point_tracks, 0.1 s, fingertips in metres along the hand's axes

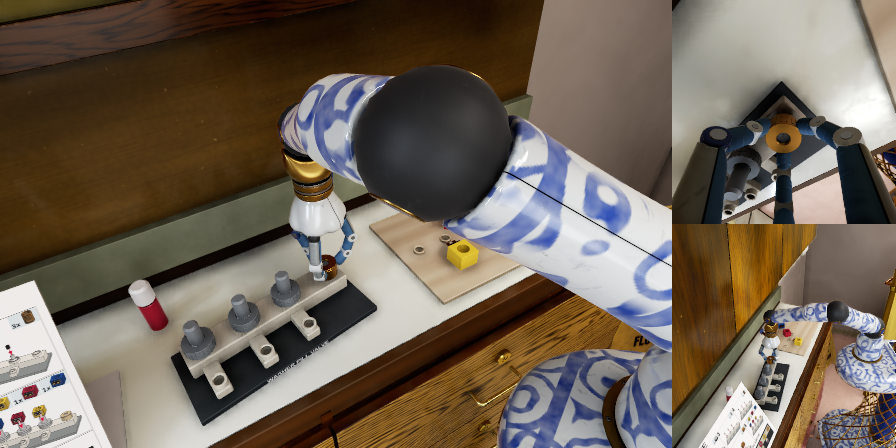R -20 66 718, 9 78 62, 78 34 -53, 35, tips 0 -25 147, 21 12 146, -23 13 146. Base. Camera 562, -9 -78 -62
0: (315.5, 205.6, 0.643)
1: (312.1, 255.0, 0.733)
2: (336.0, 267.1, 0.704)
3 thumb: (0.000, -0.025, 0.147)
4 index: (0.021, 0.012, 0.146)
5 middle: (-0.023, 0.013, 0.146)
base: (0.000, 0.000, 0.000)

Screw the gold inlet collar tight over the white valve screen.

0: (315.4, 205.4, 0.642)
1: (314.8, 256.5, 0.728)
2: (333.0, 265.3, 0.706)
3 thumb: (0.000, -0.024, 0.146)
4 index: (0.020, 0.011, 0.146)
5 middle: (-0.021, 0.011, 0.146)
